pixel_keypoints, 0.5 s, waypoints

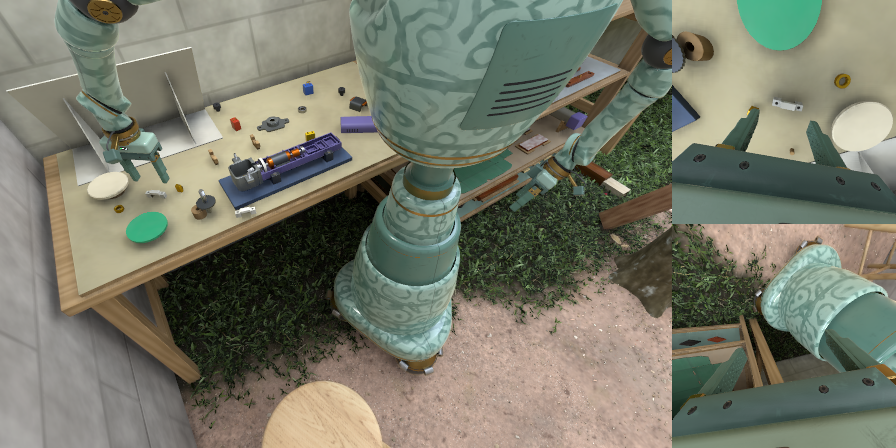R 565 -75 1045, -45 60 66, -56 39 -73, 110. L -469 -120 849, 1 63 78, -99 -7 8, 67. Base. Camera 1408, -1 -64 -77

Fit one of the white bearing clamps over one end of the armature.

R713422500 L299394545304447539336449541 B500500500
